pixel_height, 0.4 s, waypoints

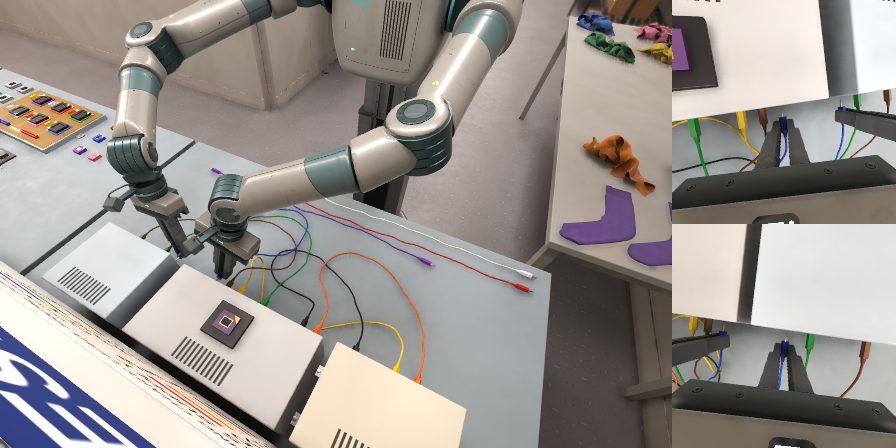R -381 645 423, 9 97 -24, -87 19 45, 12. L -265 646 365, -32 95 -3, -86 -28 44, 12. Base. Camera 729, 1 78 62, 100 -1 0

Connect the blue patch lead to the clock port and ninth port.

R181250083499500500488 L222271083500500500488 B500500500
